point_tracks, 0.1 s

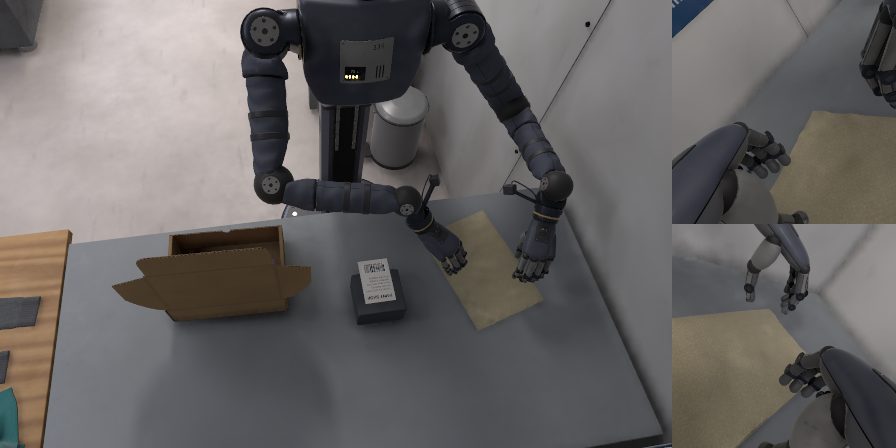R 282 80 1260, 13 50 86, 80 45 -39, 62, tips 15 8 124, 21 85 125, 4 85 125, -12 86 122, -27 85 110. L 465 104 1237, -8 61 79, 24 -76 61, 50, tips 15 -14 124, 21 -79 126, 4 -79 125, -12 -80 121, -28 -82 109. Base. Camera 1196, 3 -49 -87
0: (446.3, 231.6, 1.157)
1: (429.5, 246.3, 1.276)
2: (457.6, 261.4, 1.244)
3: (0.015, 0.008, 0.124)
4: (0.021, 0.085, 0.125)
5: (0.004, 0.085, 0.125)
6: (-0.012, 0.086, 0.122)
7: (-0.027, 0.085, 0.110)
10: (536.5, 236.3, 1.142)
11: (517.4, 252.8, 1.259)
12: (517.1, 275.0, 1.216)
13: (0.015, -0.014, 0.124)
14: (0.021, -0.079, 0.126)
15: (0.004, -0.079, 0.125)
16: (-0.012, -0.080, 0.121)
17: (-0.028, -0.082, 0.109)
base: (0.000, 0.000, 0.000)

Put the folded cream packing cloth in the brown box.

0: (452.7, 234.9, 1.157)
1: (434.8, 248.4, 1.276)
2: (460.9, 266.7, 1.242)
7: (-0.028, 0.089, 0.109)
10: (540.4, 231.5, 1.155)
11: (516.3, 248.1, 1.270)
12: (519.1, 270.3, 1.226)
17: (-0.027, -0.082, 0.109)
